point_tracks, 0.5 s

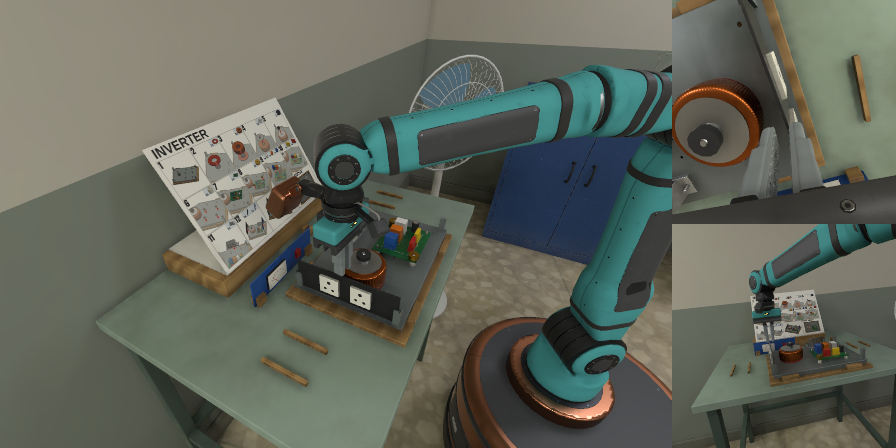R 13 80 642, 2 82 58, -57 49 -67, 11. Base. Camera 1385, -1 -82 -58
0: (341.0, 212.5, 0.573)
1: (346.0, 259.8, 0.653)
2: (337.0, 269.0, 0.632)
base: (0.000, 0.000, 0.000)

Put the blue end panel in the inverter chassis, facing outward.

0: (314.7, 195.7, 0.604)
1: (327.8, 245.8, 0.676)
2: (307.5, 248.0, 0.671)
